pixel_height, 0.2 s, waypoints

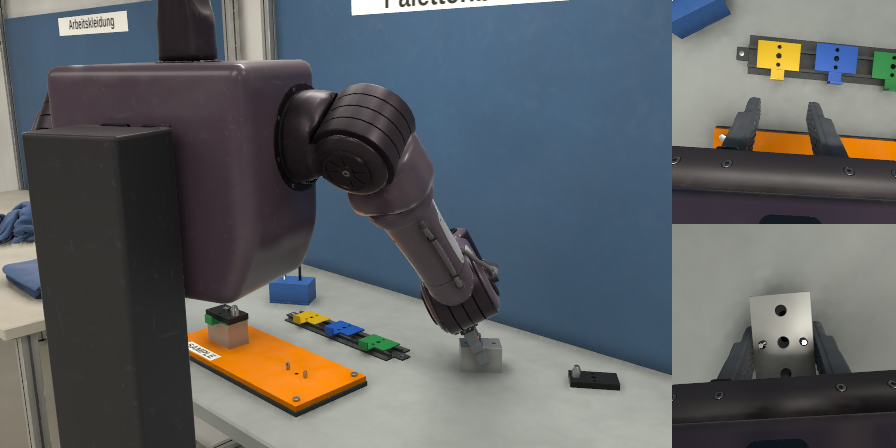R 259 573 1310, 43 90 -4, -9 0 -100, 48. L -133 435 1499, 32 90 29, 68 -1 -74, 44. Base. Camera 605, -1 23 97, 100 3 0

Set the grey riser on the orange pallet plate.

R476340056500493500490 L278259170500500500500 B500500500
